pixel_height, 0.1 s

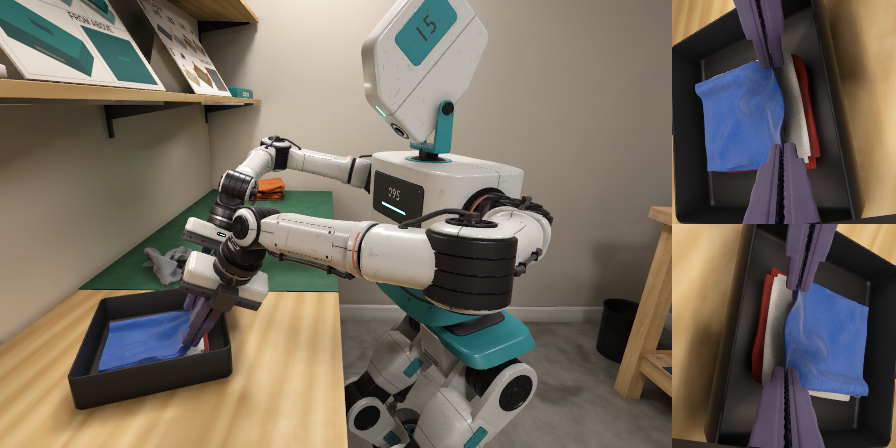R -282 391 663, -30 86 -42, -83 -45 -33, 2. L -242 391 556, -51 84 16, 83 45 32, 3. Base. Camera 443, 1 31 95, 100 -2 0

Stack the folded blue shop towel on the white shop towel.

R193305049500500500503 L193337049500500499497
